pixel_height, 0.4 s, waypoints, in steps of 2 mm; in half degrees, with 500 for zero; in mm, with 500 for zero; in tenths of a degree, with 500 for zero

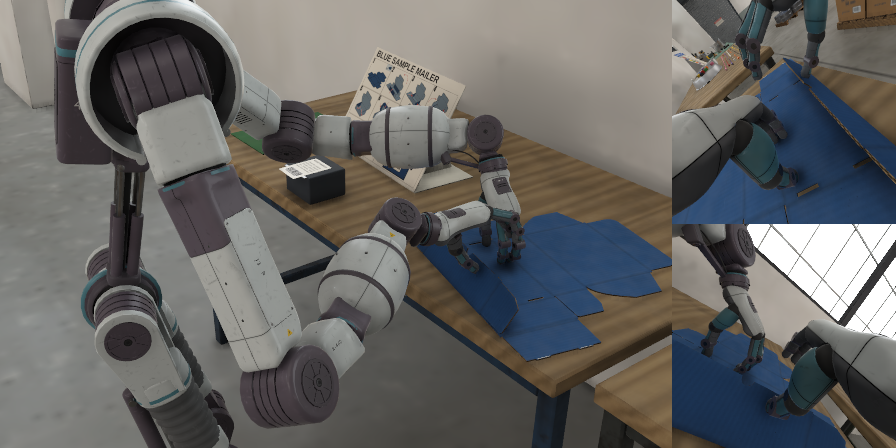R 304 845 1482, 56 80 20, 76 -60 26, 82, tips 24 8 154, 30 110 155, 6 111 155. L 341 918 1620, 0 100 0, -34 0 94, 60, tips 21 -18 154, 29 -98 155, 6 -98 154. Base. Camera 1741, -1 47 88, 100 2 0

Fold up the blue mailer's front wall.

R496255446495500513496t495503500i500500500m500499500 L493254402500500500499t501499500i500497501m500500500 B500500500
